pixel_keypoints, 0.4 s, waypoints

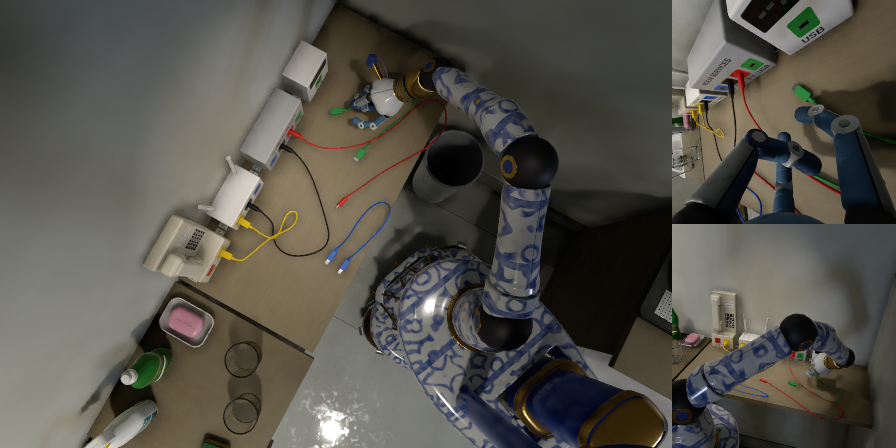R 41 -278 1331, -71 18 68, 69 -2 73, 33, tips 0 29 102, 19 11 147, -20 11 147. Base. Camera 1360, -1 -11 -99

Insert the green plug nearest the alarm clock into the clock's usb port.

R532298529494326536508328529t500500501i501501500m500500500 B500500500
